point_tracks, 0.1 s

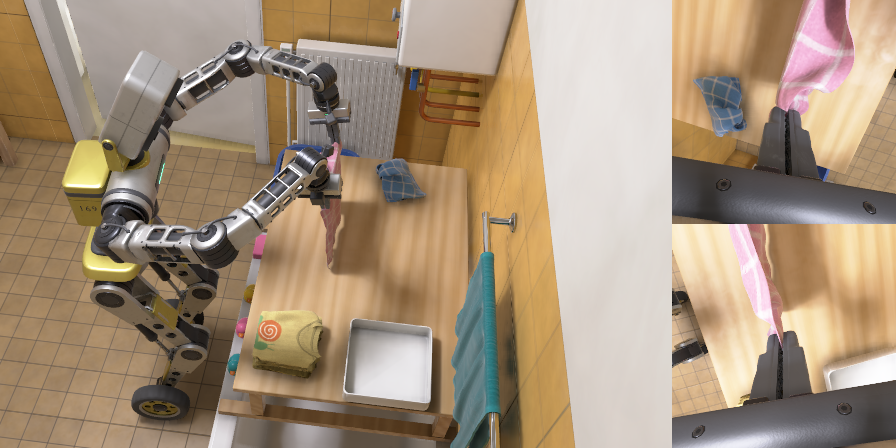R -28 -53 1758, 14 42 90, 98 3 -17, 2. L -2 -240 1918, 16 69 71, -98 3 19, 2. Base. Camera 2484, 4 -62 -78
0: (316.4, 180.4, 1.651)
1: (320.0, 202.4, 1.760)
2: (328.2, 202.6, 1.756)
10: (327.1, 103.8, 1.833)
11: (330.6, 138.5, 1.920)
12: (338.1, 138.1, 1.916)
base: (0.000, 0.000, 0.000)

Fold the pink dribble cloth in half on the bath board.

0: (317.6, 181.0, 1.648)
1: (321.8, 203.3, 1.757)
2: (329.6, 203.4, 1.753)
10: (328.6, 103.5, 1.835)
11: (332.3, 138.2, 1.922)
12: (339.7, 137.7, 1.918)
